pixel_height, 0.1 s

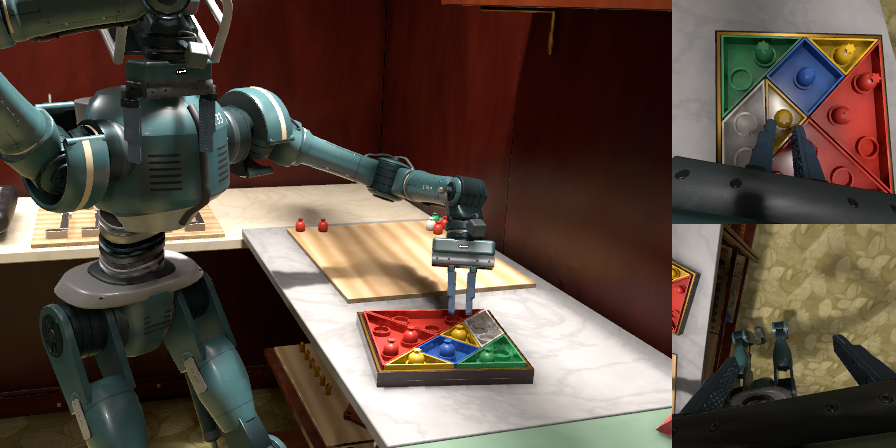R -221 201 1087, 0 100 0, -66 0 -75, 110. L 237 522 1338, -5 90 -43, -99 1 14, 19. Base. Camera 600, 1 27 96, 100 -3 0

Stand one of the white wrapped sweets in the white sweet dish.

R171147399 L459297079500489500500 B500500500
